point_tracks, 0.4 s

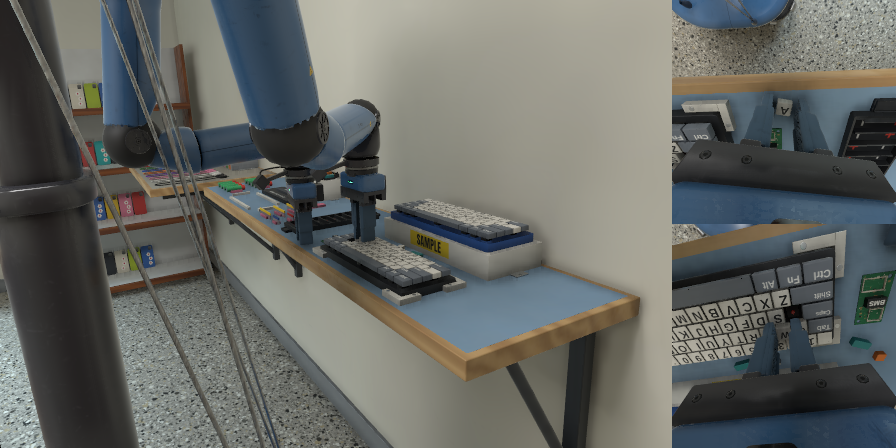R 56 19 982, 6 96 26, -46 -21 87, 18. L -69 28 1077, 5 96 26, -24 -24 94, 27. Base. Camera 319, -6 -96 -26
0: (360.7, 173.0, 0.951)
1: (368.1, 234.7, 0.966)
2: (358.6, 230.5, 0.998)
10: (299.7, 181.5, 1.046)
11: (301.7, 232.8, 1.099)
12: (305.6, 238.5, 1.055)
base: (0.000, 0.000, 0.000)

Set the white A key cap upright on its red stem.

0: (360.4, 173.2, 0.950)
1: (369.9, 235.9, 0.959)
2: (356.5, 229.9, 1.004)
10: (299.8, 181.7, 1.046)
11: (302.4, 233.7, 1.094)
12: (305.1, 237.8, 1.062)
